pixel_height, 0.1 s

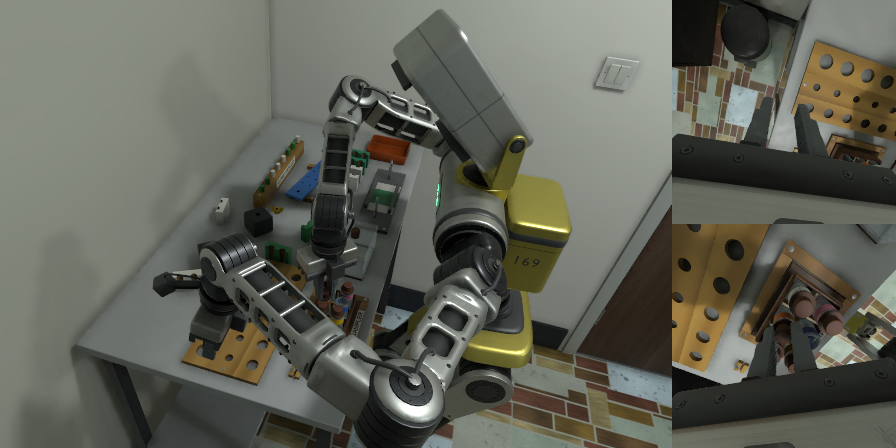R 25 744 674, 1 100 0, 88 -1 48, 17. L -158 663 476, -20 98 5, 22 -1 98, 27. Base. Camera 833, 4 64 77, 100 -6 0

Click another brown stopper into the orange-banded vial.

R324290089500500500483 L213342170 B500500500
